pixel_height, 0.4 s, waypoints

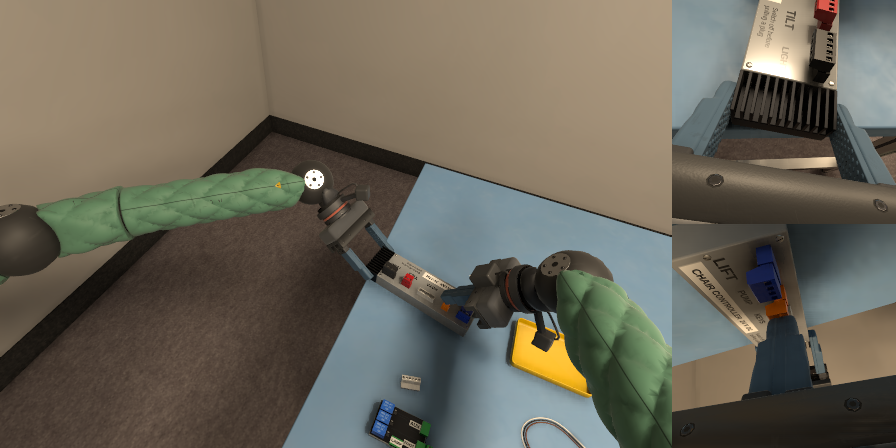R 215 571 344, -50 78 37, -60 -1 -80, 0. L 99 618 454, 65 57 -50, -60 0 -80, 70. Camera 637, 2 74 67, 100 -2 0

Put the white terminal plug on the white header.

R450293089499491495500 L376260019500500500490
